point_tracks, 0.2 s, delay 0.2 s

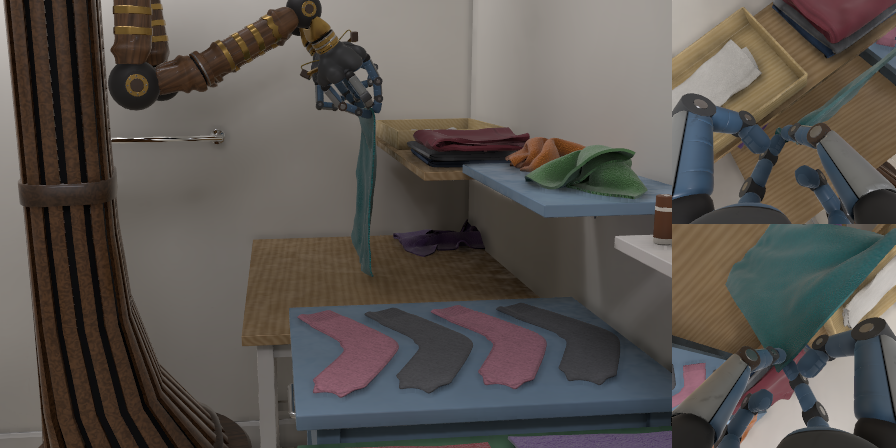R 82 -275 1822, 55 74 38, 81 -58 -5, 2, tips 0 -10 178, 34 0 132, -2 12 179, -34 0 133. L 63 -325 2053, 58 81 -3, 8 -10 -99, 1, tips 0 8 177, 34 0 132, -1 -12 179, -34 0 132. Camera 1282, -1 -98 -20
0: (341.9, 67.5, 1.777)
1: (365.5, 111.1, 1.823)
2: (372.9, 105.8, 1.822)
3: (0.000, -0.010, 0.178)
4: (0.034, 0.000, 0.132)
5: (-0.002, 0.012, 0.179)
6: (-0.034, 0.000, 0.133)
10: (332.6, 67.4, 2.057)
11: (358.8, 102.0, 2.042)
12: (357.9, 104.0, 2.063)
13: (0.000, 0.008, 0.177)
14: (0.034, 0.000, 0.132)
15: (-0.001, -0.012, 0.179)
16: (-0.034, 0.000, 0.132)

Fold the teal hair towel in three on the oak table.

0: (351.1, 83.3, 1.786)
1: (375.0, 125.9, 1.832)
2: (381.7, 121.0, 1.831)
3: (0.000, -0.004, 0.175)
5: (0.000, 0.005, 0.175)
10: (340.7, 80.7, 2.065)
11: (367.1, 115.2, 2.052)
12: (366.2, 116.9, 2.072)
13: (0.000, 0.003, 0.175)
15: (0.000, -0.006, 0.176)
16: (-0.033, 0.000, 0.133)
